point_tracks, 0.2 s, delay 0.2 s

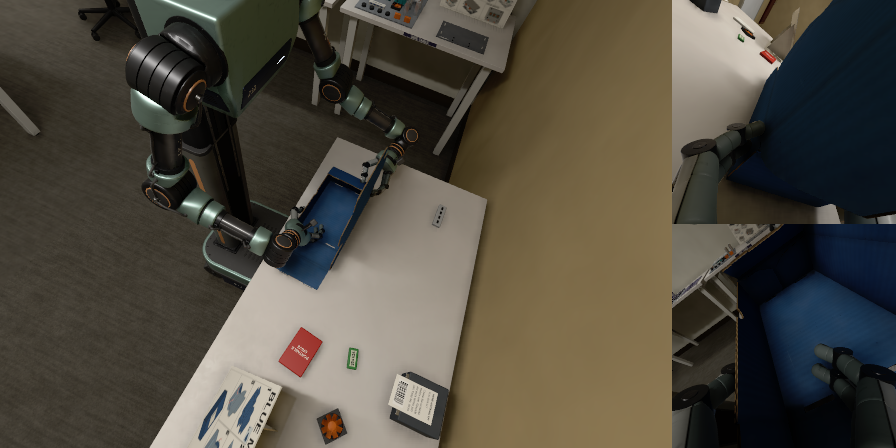R -85 -15 1056, 30 -37 88, 61 78 13, 64, tips 0 -42 146, 12 41 146, -12 38 145. L 111 -137 1100, -63 75 -19, -64 -64 -42, 43, tips 0 24 143, 12 -28 145, -12 -43 147. Base. Camera 1753, 14 -49 -86
0: (295.0, 232.8, 0.950)
1: (301.9, 208.7, 1.051)
2: (317.4, 228.2, 1.061)
3: (0.000, -0.042, 0.146)
4: (0.012, 0.041, 0.146)
5: (-0.012, 0.038, 0.145)
10: (387.2, 159.4, 1.122)
11: (361.3, 177.6, 1.086)
12: (372.1, 190.0, 1.113)
13: (0.000, 0.024, 0.143)
14: (0.012, -0.028, 0.145)
15: (-0.012, -0.043, 0.147)
base: (0.000, 0.000, 0.000)

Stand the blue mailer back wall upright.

0: (295.1, 234.8, 0.959)
1: (300.4, 208.9, 1.058)
2: (317.9, 231.5, 1.072)
3: (0.000, -0.038, 0.145)
5: (-0.012, 0.072, 0.143)
10: (379.4, 156.9, 1.127)
11: (356.3, 179.8, 1.096)
12: (372.2, 190.5, 1.116)
13: (0.000, 0.029, 0.144)
14: (0.012, -0.033, 0.146)
15: (-0.012, -0.045, 0.147)
